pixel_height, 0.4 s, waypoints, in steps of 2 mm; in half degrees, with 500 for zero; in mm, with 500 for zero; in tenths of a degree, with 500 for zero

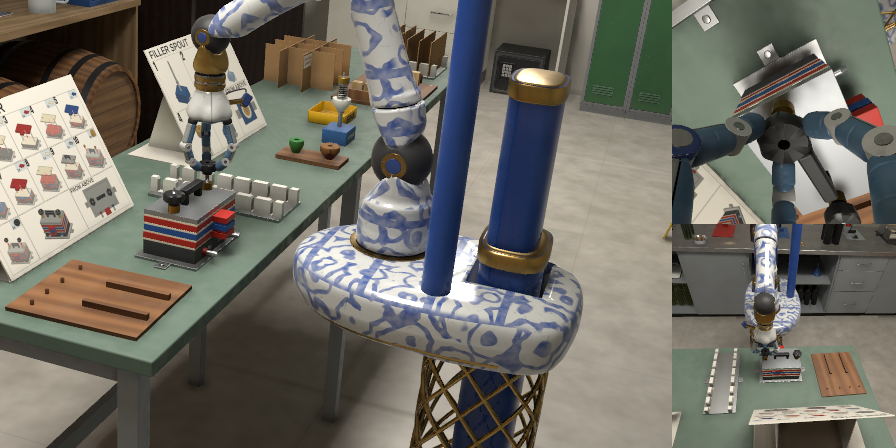R -199 632 1815, 1 100 -1, 22 -1 -97, 31, tips 0 -23 146, 21 11 146, -21 12 145. Base. Camera 1635, 3 38 93, 100 -8 0

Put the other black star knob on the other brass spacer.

R207168494500500500485t500512495i486491493m513492494 B500500500
